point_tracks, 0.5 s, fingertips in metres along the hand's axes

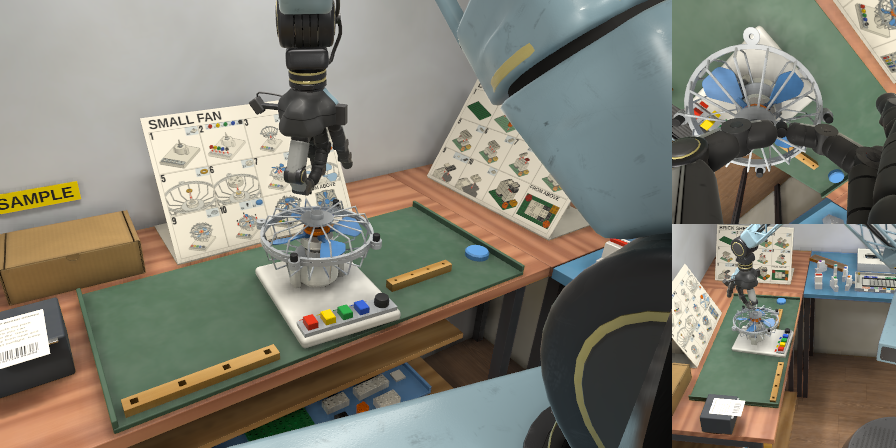R -44 -69 920, 1 85 53, 34 -50 80, 8, tips 0 -19 158, 30 100 174, 0 12 160, -30 109 170. Camera 566, 1 -89 -46
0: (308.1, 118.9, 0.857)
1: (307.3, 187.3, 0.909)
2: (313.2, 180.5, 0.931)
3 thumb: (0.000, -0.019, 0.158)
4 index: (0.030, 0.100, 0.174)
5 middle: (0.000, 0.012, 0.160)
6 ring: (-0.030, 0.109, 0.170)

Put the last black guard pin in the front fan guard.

0: (255.2, 134.4, 0.862)
1: (258.5, 200.6, 0.917)
2: (263.8, 195.5, 0.933)
3 thumb: (0.000, -0.016, 0.157)
5 middle: (0.000, 0.008, 0.158)
6 ring: (-0.030, 0.111, 0.169)
